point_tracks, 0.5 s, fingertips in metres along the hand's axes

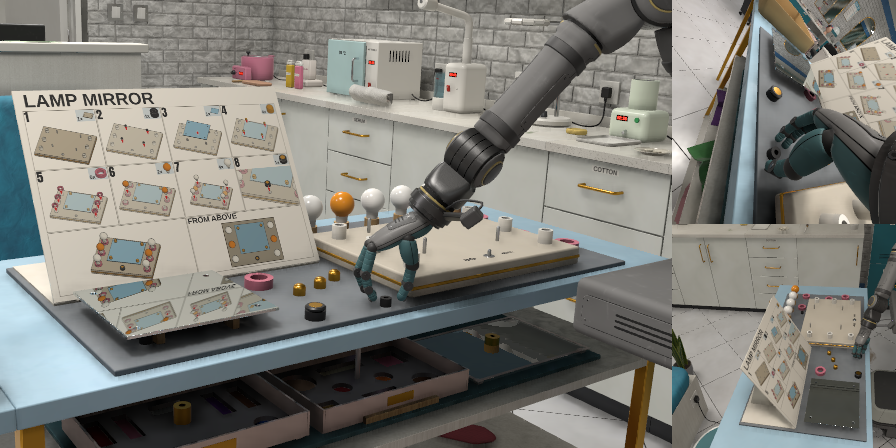R 70 93 1157, -4 97 23, -100 -4 -2, 27, tips 12 20 105, 20 59 105, 5 59 105. Base. Camera 1234, 4 -97 -24
0: (391.3, 205.5, 1.129)
1: (403.4, 291.9, 1.157)
2: (369.0, 290.6, 1.156)
3 thumb: (0.012, 0.020, 0.105)
4 index: (0.020, 0.059, 0.105)
5 middle: (0.005, 0.059, 0.105)
base: (0.000, 0.000, 0.000)

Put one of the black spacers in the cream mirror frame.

0: (391.3, 210.3, 1.130)
1: (403.4, 296.3, 1.160)
2: (369.0, 295.0, 1.159)
4 index: (0.020, 0.059, 0.106)
